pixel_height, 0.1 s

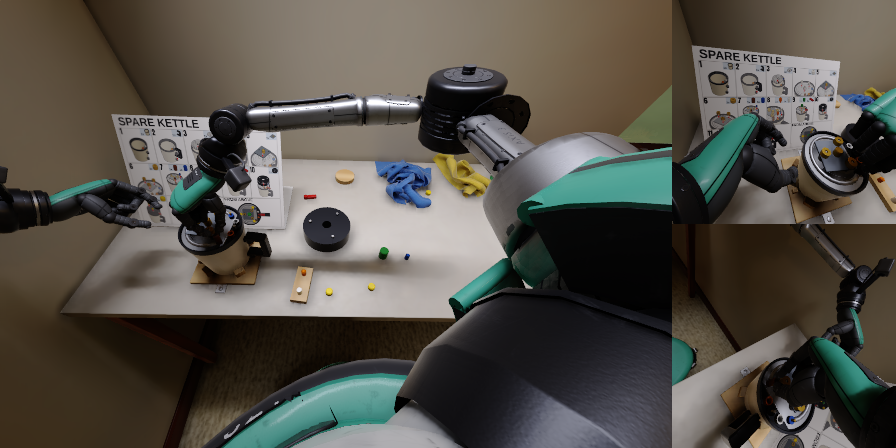R -239 383 291, 0 100 0, -91 0 -42, 1, tips 15 35 125, 16 58 126, 7 44 74, -10 40 66, -22 39 59. L -383 384 331, 71 70 4, 5 1 -100, 22, tips 15 -21 124, 15 -72 125, 6 -43 74, -10 -40 66, -21 -39 60. Base. Head -32 48. Camera 566, 2 78 63, 100 -3 0

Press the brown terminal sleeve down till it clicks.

R211230179500500501499t500505500i501493499m500500500r500500500l500500500 L148213182500500500501t500500500i500500500m500500500r500500500l500500500 B500500500
